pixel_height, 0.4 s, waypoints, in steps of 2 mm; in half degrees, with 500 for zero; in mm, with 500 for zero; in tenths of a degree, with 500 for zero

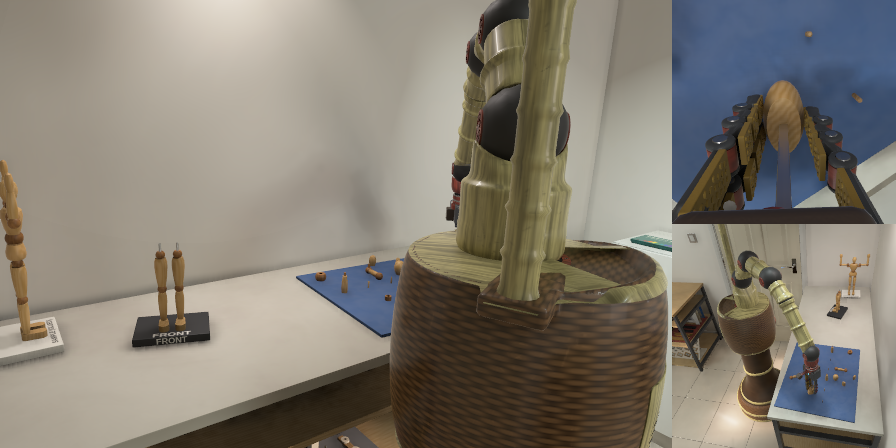R 378 455 1432, 1 100 1, 13 -1 99, 35. Base. Camera 1341, 1 24 97, 100 -3 0

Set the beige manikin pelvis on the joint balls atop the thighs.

R417254462499492500465 B500500500
